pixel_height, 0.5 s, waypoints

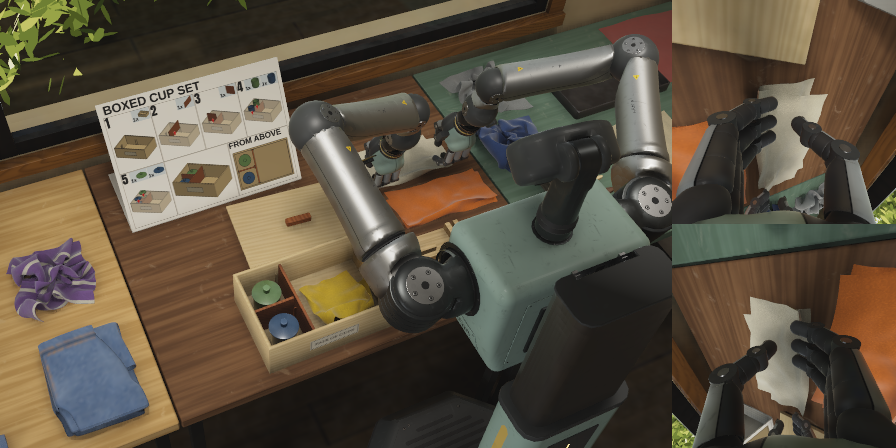R 340 1493 1436, -19 91 36, 41 40 -81, 16, tips 0 -17 145, 23 16 147, 0 16 147, -23 16 147. L 171 1492 1357, -18 92 36, -41 -40 82, 16, tips 0 18 145, 23 -16 147, 0 -16 147, -23 -16 147. Base. Camera 1554, 4 78 62, 100 -5 0

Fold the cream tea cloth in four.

R437138069493503497501t500501500i500500500m500499500r500499500 L367159070494503497501t500500500i500501500m500501500r500500500 B500500500
